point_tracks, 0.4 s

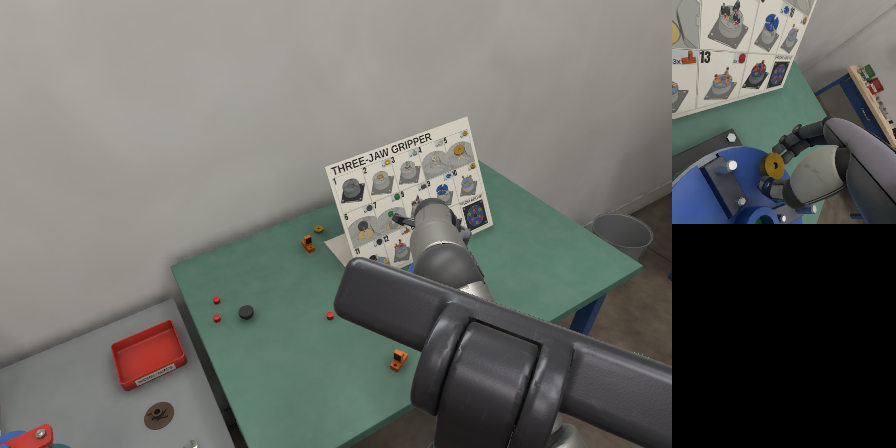R 253 72 1077, 5 78 63, 72 -46 51, 26, tips 13 21 104, 20 60 105, 5 59 105, -8 36 47. Base. Camera 1721, -5 -77 -64
0: (453.7, 212.7, 1.002)
1: (442.0, 260.3, 1.066)
2: (454.3, 250.1, 1.089)
3: (0.013, 0.021, 0.104)
4: (0.020, 0.060, 0.105)
5: (0.005, 0.059, 0.105)
6: (-0.008, 0.036, 0.047)
base: (0.000, 0.000, 0.000)

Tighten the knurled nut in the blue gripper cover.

0: (452.2, 214.3, 1.000)
1: (451.8, 263.4, 1.059)
2: (442.6, 249.6, 1.094)
3: (0.013, 0.019, 0.104)
4: (0.020, 0.059, 0.105)
6: (-0.008, 0.035, 0.050)
